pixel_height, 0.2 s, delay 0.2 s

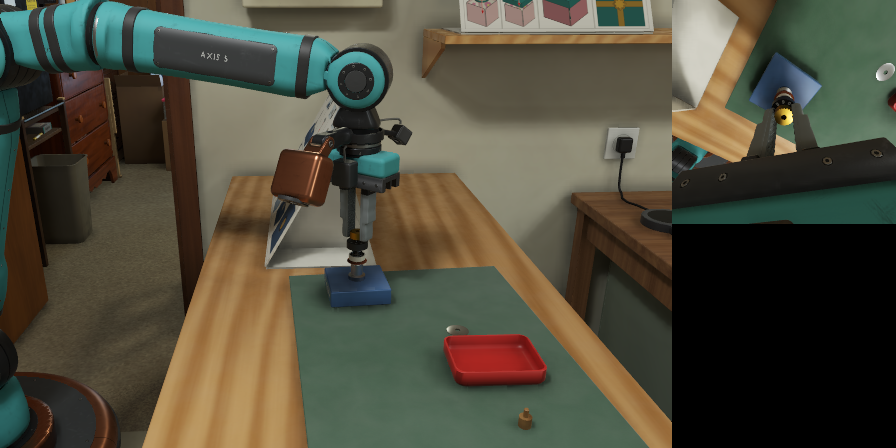R 32 335 875, 0 100 0, 80 1 -60, 20. Base. Camera 450, 0 35 94, 100 0 0

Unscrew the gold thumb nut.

R356229115500390499496 B500500500
